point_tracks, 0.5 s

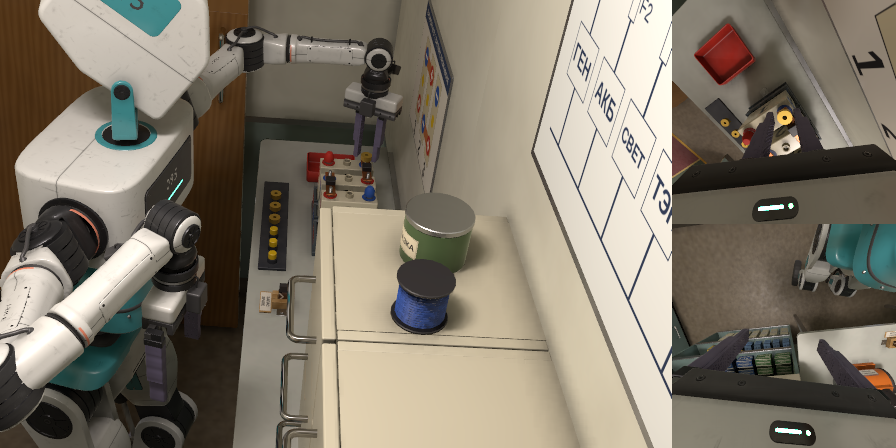R -247 211 1316, -9 80 59, 23 -56 80, 128. L 74 -171 2063, -9 81 59, 91 31 -29, 36. Base. Camera 1253, 9 -80 -59
0: (173.7, 301.5, 1.245)
1: (156.4, 394.2, 1.257)
2: (192.5, 328.2, 1.375)
10: (371.2, 108.4, 1.992)
11: (376.2, 155.6, 2.055)
12: (354.9, 148.9, 2.071)
base: (0.000, 0.000, 0.000)

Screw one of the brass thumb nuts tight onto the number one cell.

0: (173.7, 301.3, 1.245)
1: (156.5, 394.0, 1.257)
2: (192.5, 328.0, 1.375)
10: (371.1, 108.0, 1.991)
11: (374.1, 148.6, 2.077)
12: (356.7, 155.1, 2.046)
